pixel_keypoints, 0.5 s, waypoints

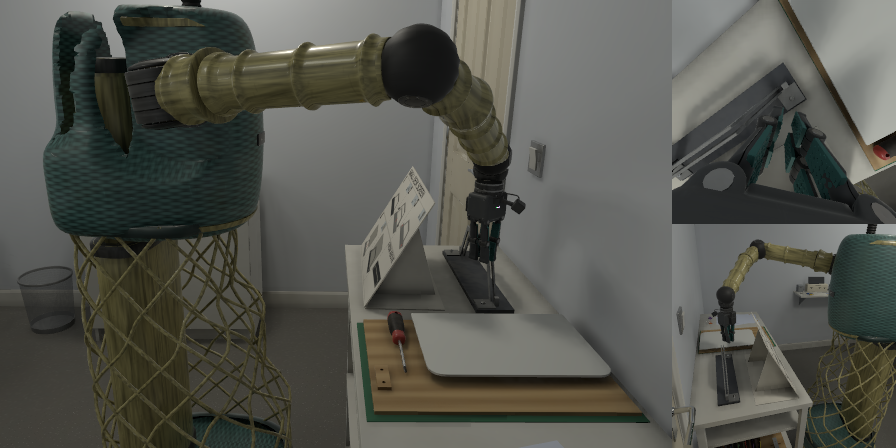R 347 68 1251, -1 96 29, -78 18 -61, 14. Base. Camera 568, 1 -95 -30

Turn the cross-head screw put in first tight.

R644431537639499540641506532 B500500500
